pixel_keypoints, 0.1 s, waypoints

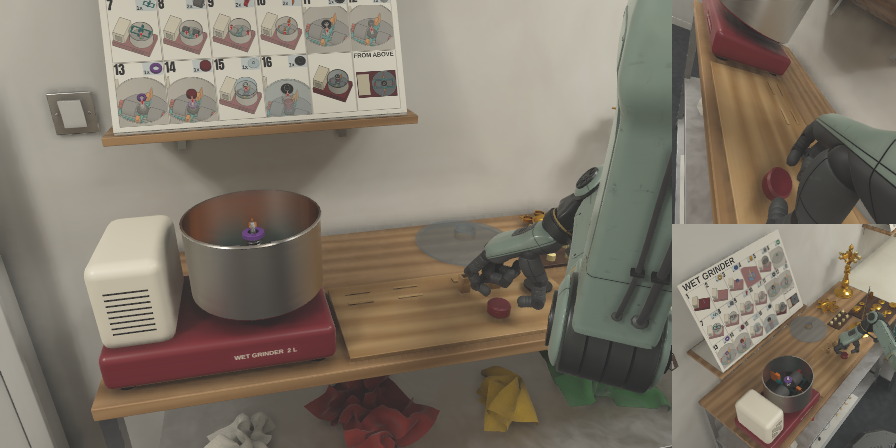R 304 139 903, 2 90 43, -81 -23 53, 29, tips 22 22 129, 22 89 131, 8 52 89, -13 49 79. Base. Camera 562, -3 -90 -43

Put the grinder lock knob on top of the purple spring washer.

R670530506677624505648610508t501500500i500500500m500500499r500500500 B500500500
